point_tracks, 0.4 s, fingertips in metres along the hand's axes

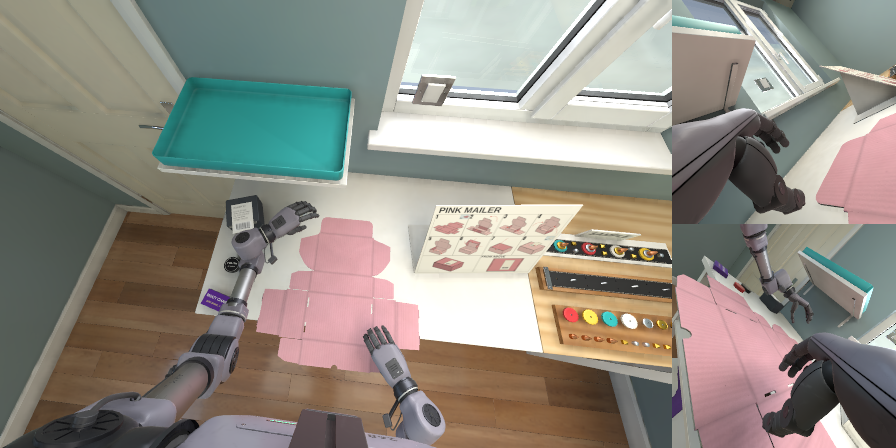R 123 382 732, -8 -1 100, -53 -85 -5, 60, tips 15 9 125, 24 84 125, 5 84 125, -14 85 122, -36 85 109. L -96 -11 824, 58 -11 80, -59 62 52, 61, tips 15 -9 124, 24 -84 125, 5 -85 126, -14 -85 122, -36 -85 109. Base. Head 7 69. Camera 1644, 0 -36 -93
0: (385.4, 368.2, 0.613)
1: (380.5, 354.5, 0.734)
2: (367.4, 333.7, 0.730)
3 thumb: (0.015, 0.009, 0.125)
4 index: (0.024, 0.084, 0.125)
5 middle: (0.005, 0.084, 0.125)
6 ring: (-0.014, 0.085, 0.122)
7 little: (-0.036, 0.085, 0.109)
10: (282.1, 223.8, 0.728)
11: (302.2, 226.8, 0.845)
12: (314.2, 212.5, 0.803)
13 thumb: (0.015, -0.009, 0.124)
14 index: (0.024, -0.084, 0.125)
15 middle: (0.005, -0.085, 0.126)
16 ring: (-0.014, -0.085, 0.122)
17 little: (-0.036, -0.085, 0.109)
base: (0.000, 0.000, 0.000)
head: (0.121, 1.201)

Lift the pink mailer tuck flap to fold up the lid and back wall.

3 thumb: (0.015, 0.010, 0.124)
10: (286.2, 215.7, 0.748)
11: (309.0, 216.7, 0.859)
12: (318.8, 202.7, 0.808)
13 thumb: (0.015, -0.008, 0.124)
14 index: (0.024, -0.085, 0.126)
15 middle: (0.005, -0.084, 0.126)
